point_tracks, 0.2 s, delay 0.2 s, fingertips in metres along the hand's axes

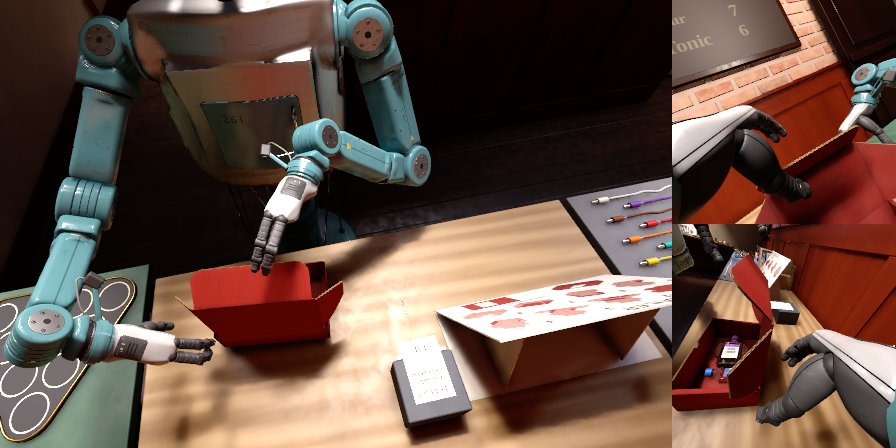R -277 210 671, 23 17 96, 91 31 -27, 78, tips 15 0 125, 21 93 126, 4 93 125. L -116 51 606, -32 90 29, 5 -29 95, 78, tips 15 0 124, 21 -93 126, 4 -93 125. Base. Camera 808, -6 -57 -82
0: (138.4, 345.4, 0.556)
1: (166.2, 325.3, 0.684)
2: (208.2, 345.8, 0.658)
3 thumb: (0.015, 0.000, 0.125)
4 index: (0.021, 0.093, 0.126)
5 middle: (0.004, 0.093, 0.125)
10: (286.1, 186.9, 0.570)
11: (272.5, 243.0, 0.652)
12: (258.9, 264.9, 0.559)
13 thumb: (0.015, 0.000, 0.124)
14 index: (0.021, -0.093, 0.126)
15 middle: (0.004, -0.093, 0.125)
base: (0.000, 0.000, 0.000)

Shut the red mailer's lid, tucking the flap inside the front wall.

0: (138.5, 345.6, 0.556)
1: (166.4, 325.4, 0.684)
2: (208.3, 345.9, 0.658)
10: (306.0, 207.8, 0.502)
11: (294.2, 248.5, 0.611)
12: (265.6, 283.0, 0.531)
14 index: (0.021, -0.094, 0.126)
15 middle: (0.004, -0.094, 0.125)
